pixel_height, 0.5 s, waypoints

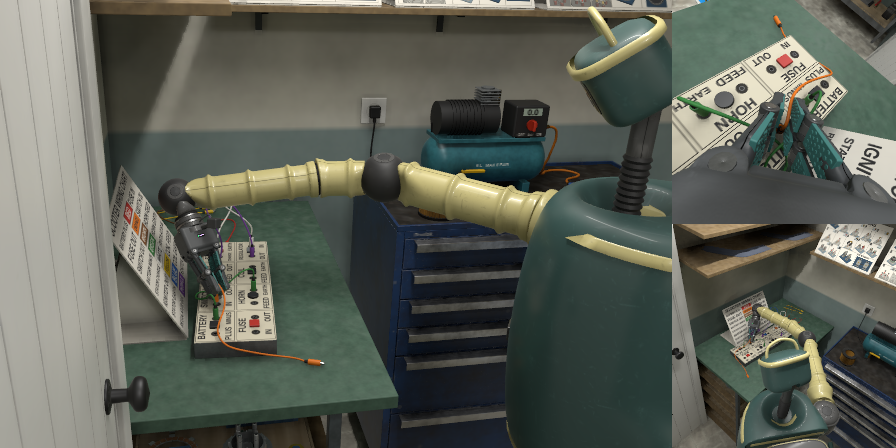R -240 729 1361, 46 71 -53, -75 -1 -66, 11. Base. Camera 813, 1 38 92, 100 -4 0

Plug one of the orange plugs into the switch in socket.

R217292071500500498490 B500500500
